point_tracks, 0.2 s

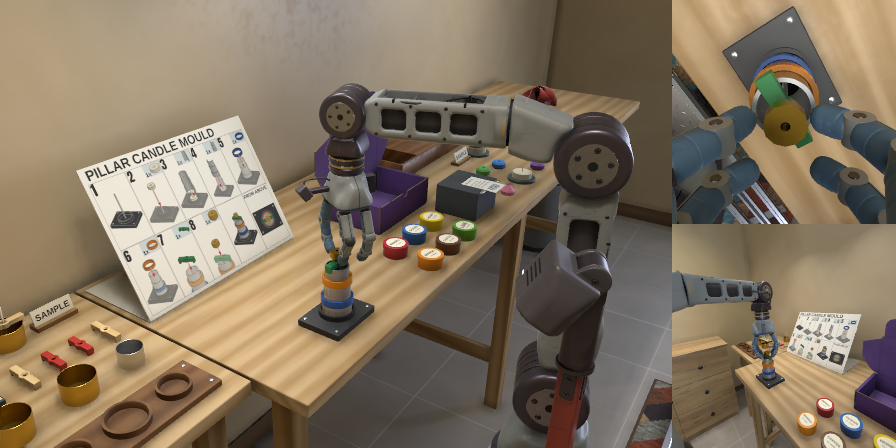R 17 45 1182, 0 90 43, -44 -39 81, 31, tips 18 -24 147, 18 24 147, -18 24 147, -18 -24 147. Base. Camera 695, 0 -90 -43
0: (345.6, 185.4, 1.130)
1: (351.6, 254.5, 1.161)
2: (338.4, 242.3, 1.202)
3: (0.018, -0.024, 0.147)
4: (0.018, 0.024, 0.147)
5: (-0.018, 0.024, 0.147)
6: (-0.018, -0.024, 0.147)
base: (0.000, 0.000, 0.000)

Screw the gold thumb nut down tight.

0: (342.4, 183.9, 1.136)
1: (353.8, 250.5, 1.174)
2: (330.2, 242.7, 1.201)
3: (0.018, -0.023, 0.147)
5: (-0.018, 0.025, 0.147)
